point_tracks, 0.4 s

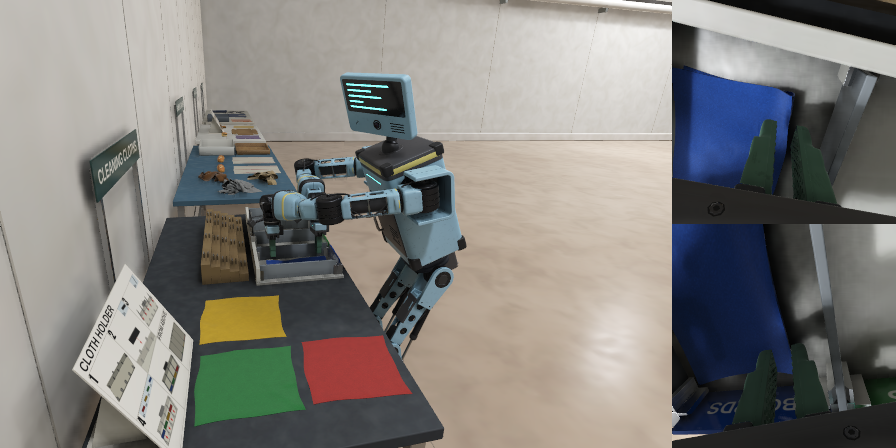R -74 109 1734, 1 98 18, -25 -17 95, 14. L -259 120 1687, 0 98 18, -25 -17 95, 14. Base. Camera 743, 4 -94 -34
0: (316.9, 220.8, 1.713)
1: (318.2, 249.8, 1.718)
2: (316.5, 247.9, 1.750)
10: (270.8, 223.5, 1.666)
11: (271.3, 251.3, 1.703)
12: (272.2, 253.3, 1.671)
base: (0.000, 0.000, 0.000)

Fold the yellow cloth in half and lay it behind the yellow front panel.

0: (317.4, 210.8, 1.693)
1: (318.4, 240.1, 1.702)
2: (316.7, 238.1, 1.734)
10: (270.7, 213.1, 1.644)
11: (271.1, 241.1, 1.686)
12: (272.1, 243.2, 1.654)
